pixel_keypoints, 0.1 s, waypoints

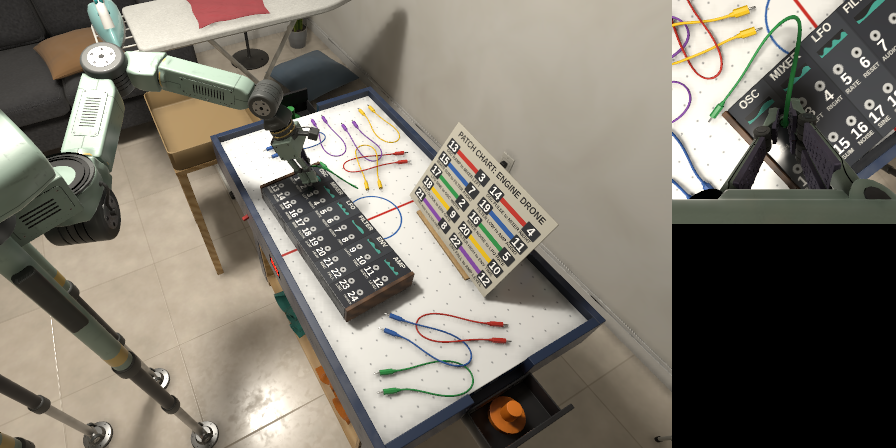R -72 -135 1149, 37 63 68, -19 77 -61, 11. Base. Camera 1660, 0 -63 -78

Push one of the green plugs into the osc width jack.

R453379507473425504471433509 B500500500
